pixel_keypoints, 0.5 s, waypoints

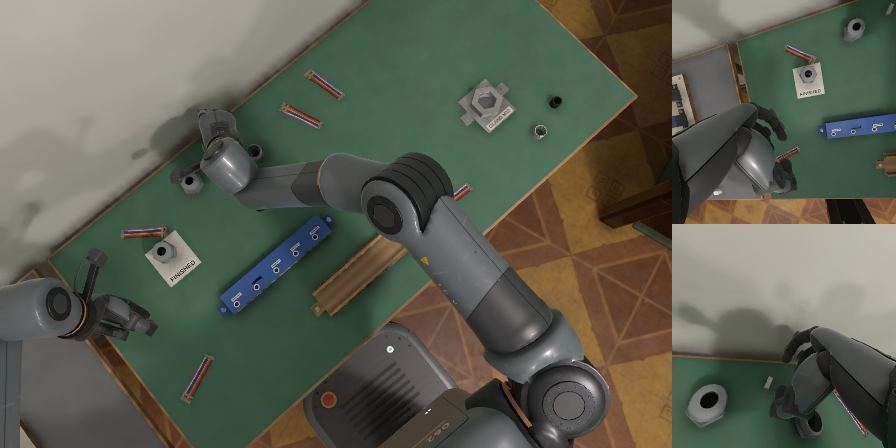R -250 -167 1048, -17 16 97, -19 -97 13, 20, tips 17 21 108, 26 72 109, 6 44 75, -13 40 66. L -309 166 848, 69 42 59, 62 7 -78, 16, tips 17 -24 107, 26 -68 109, 6 -44 75, -13 -41 66. Camera 1057, -1 -18 -98

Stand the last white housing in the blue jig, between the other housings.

R375347537378395531381364535t500500500i500500500m500500500r500500500 L244612499319650497310642501t500500500i500500499m500500499r500500500
